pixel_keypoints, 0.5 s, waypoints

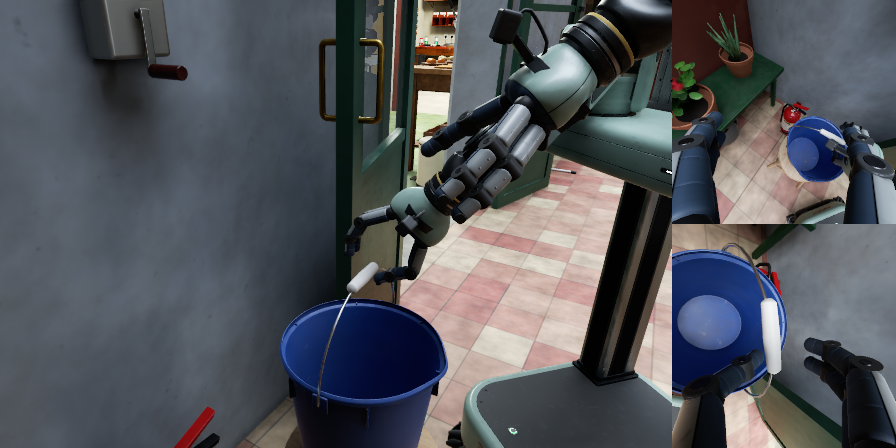R 50 57 722, -62 61 49, -66 -74 8, 44, tips 0 -31 145, 12 30 147, -12 30 147. L 107 -54 460, -73 59 33, 4 -45 89, 126, tips 0 75 145, 12 -74 147, -12 -74 147. Camera 1174, 0 -92 -39

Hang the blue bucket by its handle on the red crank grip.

R578497518535583517515550515t500509500i500491500m500491500 L714291500
